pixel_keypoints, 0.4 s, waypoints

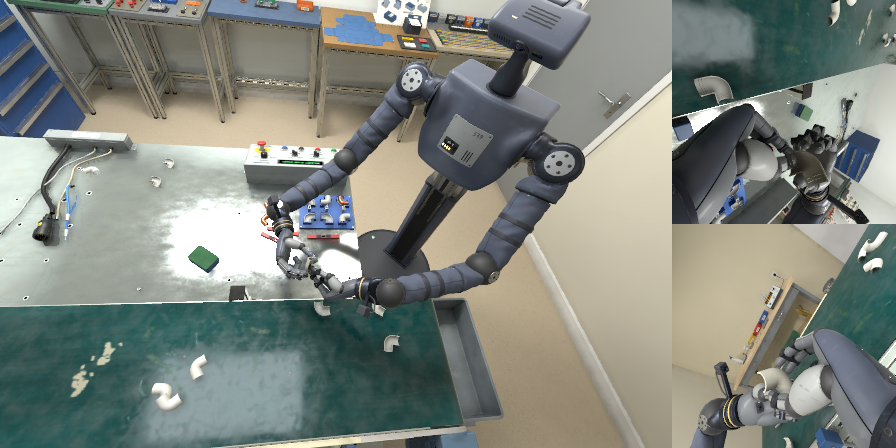R -78 117 772, 83 46 -30, -55 74 -39, 31, tips 15 23 124, 24 70 126, 6 68 125, -10 40 66, -21 40 59. L -65 136 792, -75 -62 21, 48 -74 -48, 0, tips 15 -39 125, 17 -52 126, 6 -44 69, -10 -41 62, -21 -40 56. Base. Camera 1011, 13 -55 -83

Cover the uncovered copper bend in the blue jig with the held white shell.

R438530501475553499467571503t500504500i500495500m501498500r500500500l499500499 L508612500478566500475573500t501495499i501505499m500500500r500500500l500500499 B500500500
